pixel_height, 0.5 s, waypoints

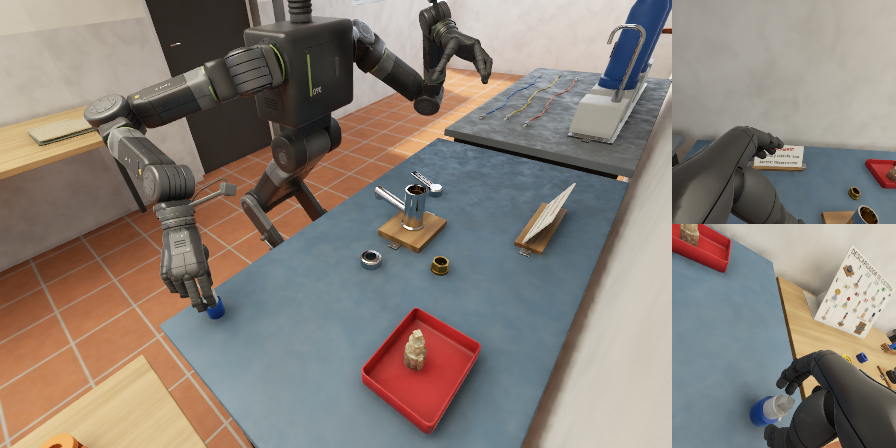R -287 481 440, 0 100 0, 28 0 -96, 43, tips 15 17 125, 23 76 126, 7 76 125, -10 40 66, -22 39 60. L 298 224 896, -29 67 -68, -87 11 48, 96, tips 15 12 123, 21 -106 124, 4 -106 125, -13 -107 122, -28 -104 102. Base. Camera 546, -4 60 80, 100 7 0

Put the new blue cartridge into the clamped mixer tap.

R207292062500500500482t500511500i500488500m500489500r500500499l500500500 L458074322 B500500500
